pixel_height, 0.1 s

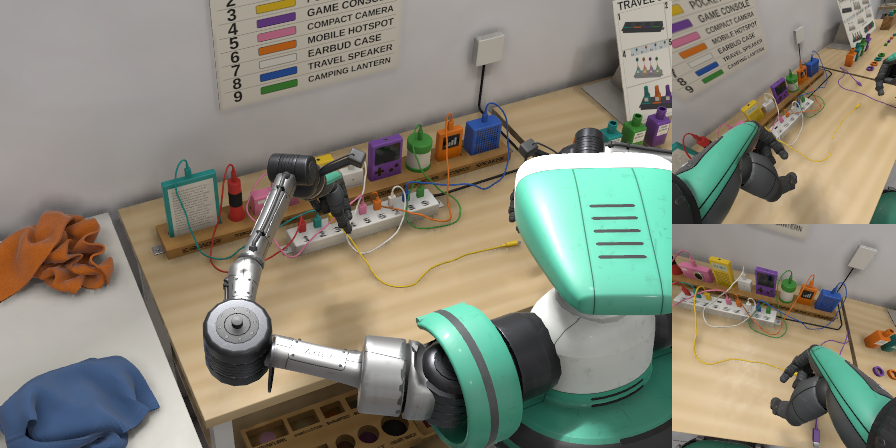R 350 1182 1311, -29 91 -30, -19 25 95, 14, tips 15 26 124, 15 67 125, 7 44 74, -10 40 66, -21 39 60. L 26 1120 1241, 37 92 -11, -5 -10 -99, 11, tips 15 -28 124, 15 -66 125, 6 -43 75, -10 -40 66, -21 -39 60. Base. Camera 1324, 0 67 74, 100 -1 0

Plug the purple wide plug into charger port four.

R525223136504527488499t500500500i500500500m499500499r500500500l500500500 L352219208499510490501t500501500i500500500m500500501r500500499l500500500 B500500500
